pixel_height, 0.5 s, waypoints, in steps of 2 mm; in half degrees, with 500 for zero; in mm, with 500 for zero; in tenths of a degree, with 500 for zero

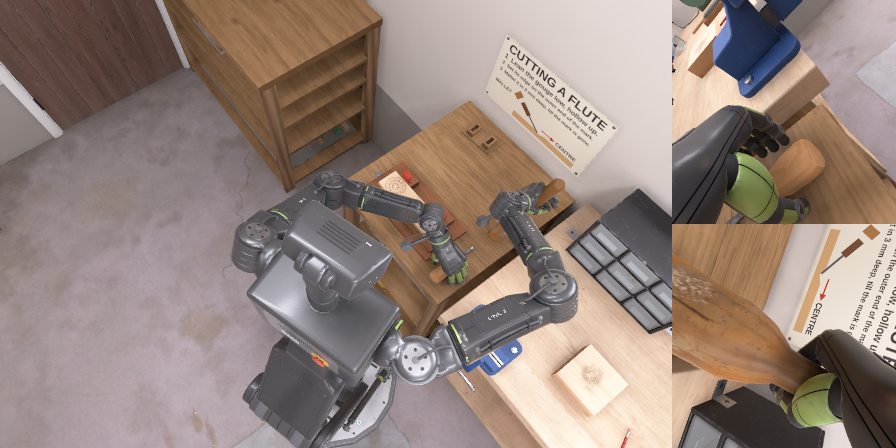R 567 1255 613, 80 56 -22, 14 19 97, 0, tips 16 48 120, 22 52 125, 8 50 123, -13 48 122, -28 50 109. L 292 1402 481, 6 100 2, -56 1 83, 61, tips 15 -9 124, 21 -84 126, 4 -85 126, -13 -84 122, -27 -87 109. Base. Camera 2278, -2 91 42, 100 2 0

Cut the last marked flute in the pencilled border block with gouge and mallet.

R544209512500500500501t503513494i498483492m497496498r500499500l500499500 L441271437500502500485t500493501i500508500m500509500r500509500l500508500 B500500500
